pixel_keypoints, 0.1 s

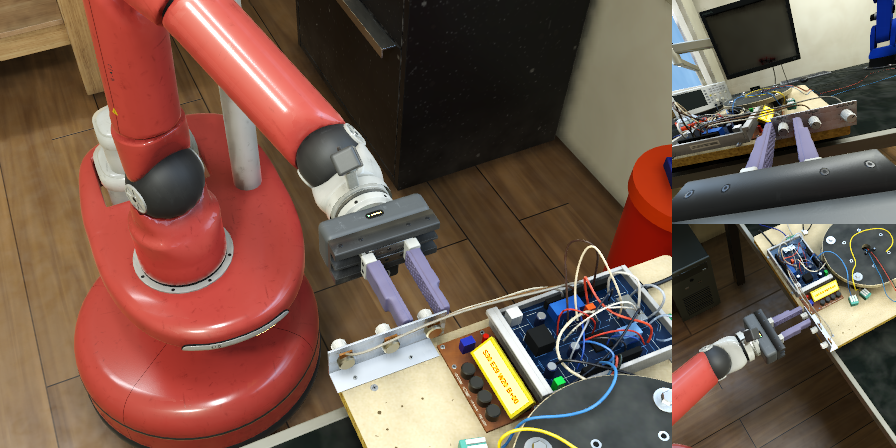R 79 80 724, 37 69 -62, -93 29 -24, 26. Camera 655, -2 -67 -75

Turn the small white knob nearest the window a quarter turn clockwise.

R530490505603609506558632506
